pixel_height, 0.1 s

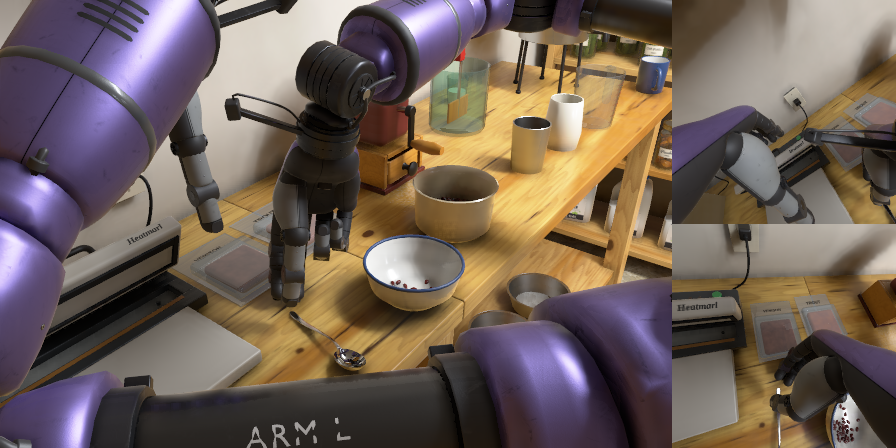R -92 566 777, -11 85 -51, -17 49 86, 33, tips 26 52 218, 41 111 219, 11 112 220, -18 70 116, -38 68 104. L -246 365 720, 0 100 0, 77 0 -64, 168, tips 26 19 216, 37 -182 218, 7 -183 219, -22 -184 213, -49 -181 180. Camera 613, -2 50 86, 100 3 0

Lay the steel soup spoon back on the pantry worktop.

R289275066500500500534t500480500i500520500m500519500r500500499l501500500 L160193248
